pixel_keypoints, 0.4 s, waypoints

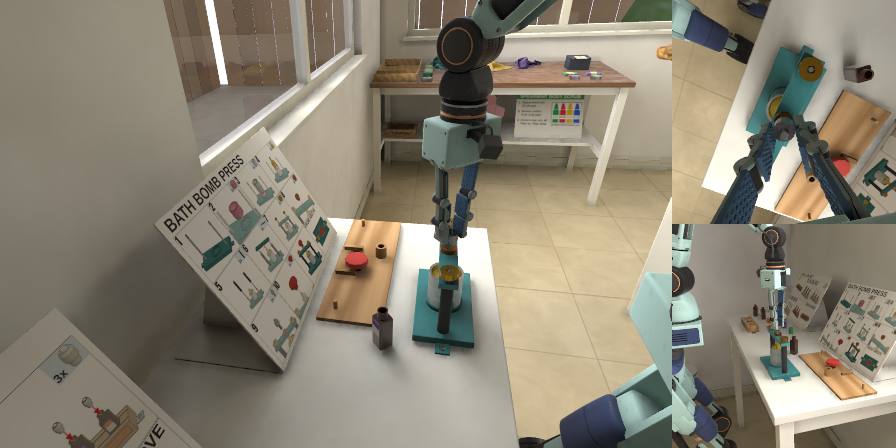R 189 5 686, 5 86 50, -89 27 -37, 25. Base. Camera 533, -5 -86 -50

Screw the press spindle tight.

R620405504618505496608509510 B500500500
